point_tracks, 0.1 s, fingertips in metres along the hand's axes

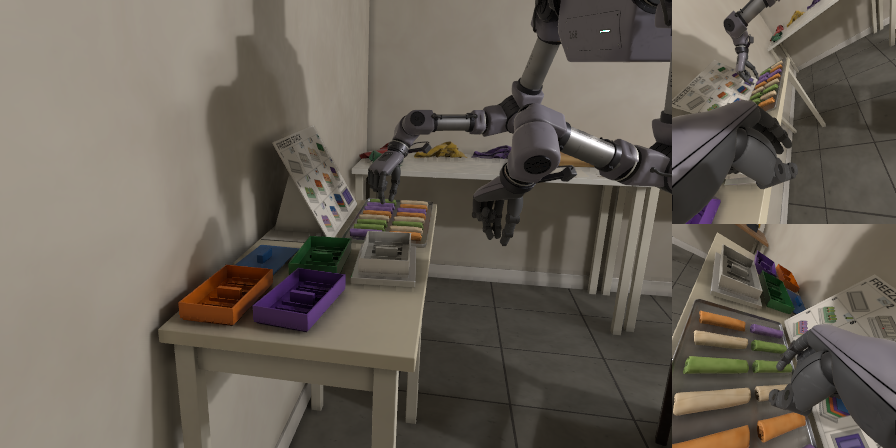R 147 -77 1568, -3 97 25, -72 15 -68, 16, tips 15 24 124, 22 68 126, 5 43 75, -11 40 66, -27 38 60. L 331 23 1076, -1 94 33, 23 32 -92, 22, tips 15 -28 124, 22 -65 126, 5 -65 125, -11 -40 66, -27 -38 59. Base. Camera 455, 0 -96 -29
0: (387.1, 156.4, 1.538)
1: (389.0, 196.3, 1.580)
2: (380.9, 197.8, 1.555)
3 thumb: (0.015, 0.024, 0.124)
4 index: (0.022, 0.068, 0.126)
5 middle: (0.005, 0.043, 0.075)
6 ring: (-0.011, 0.040, 0.066)
7 little: (-0.027, 0.038, 0.060)
10: (505.4, 176.8, 1.037)
11: (503.8, 238.1, 1.057)
12: (493.3, 231.1, 1.095)
13 thumb: (0.015, -0.028, 0.124)
14 index: (0.022, -0.065, 0.126)
15 middle: (0.005, -0.065, 0.125)
16 ring: (-0.011, -0.040, 0.066)
17 little: (-0.027, -0.038, 0.059)
base: (0.000, 0.000, 0.000)

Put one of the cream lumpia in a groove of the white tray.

0: (387.4, 156.4, 1.539)
1: (389.3, 196.3, 1.581)
2: (381.2, 197.8, 1.556)
3 thumb: (0.015, 0.025, 0.124)
7 little: (-0.027, 0.037, 0.060)
10: (505.5, 176.9, 1.038)
11: (504.0, 238.1, 1.058)
12: (493.6, 231.2, 1.096)
13 thumb: (0.016, -0.028, 0.124)
16 ring: (-0.012, -0.040, 0.066)
base: (-0.048, -0.003, 0.110)
